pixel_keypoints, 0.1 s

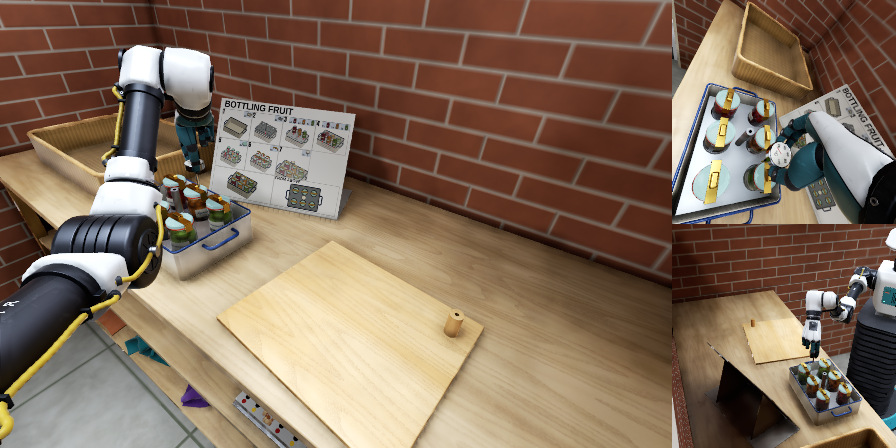R -312 -136 725, -4 83 56, -46 -51 72, 34, tips 16 20 125, 24 70 126, 7 69 125, -10 43 55, -22 42 51. Base. Camera 525, 4 -83 -56

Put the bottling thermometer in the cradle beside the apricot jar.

R324318503339406511337396496t502516497i499490498m500495498r500499501l500500500 B500500500
